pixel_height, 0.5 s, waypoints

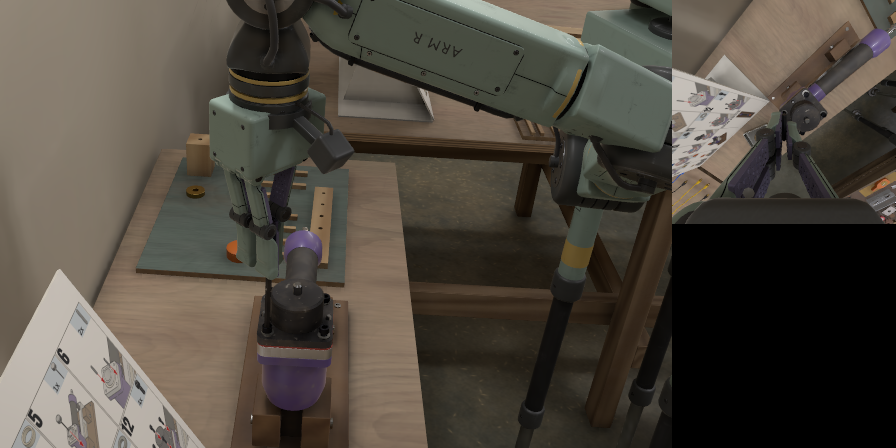R -38 405 610, 0 100 0, 69 0 73, 4. Camera 666, 3 52 85, 100 -6 0

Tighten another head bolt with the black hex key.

R270249260500604500496
